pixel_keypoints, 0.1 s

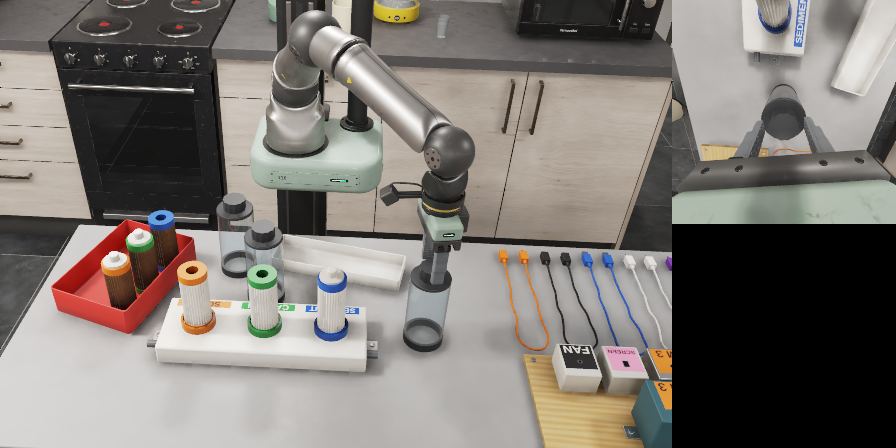R 166 70 1152, -3 80 60, -12 -59 80, 56. Base. Camera 911, 2 -81 -59

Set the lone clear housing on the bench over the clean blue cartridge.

R602481505599587504589544504
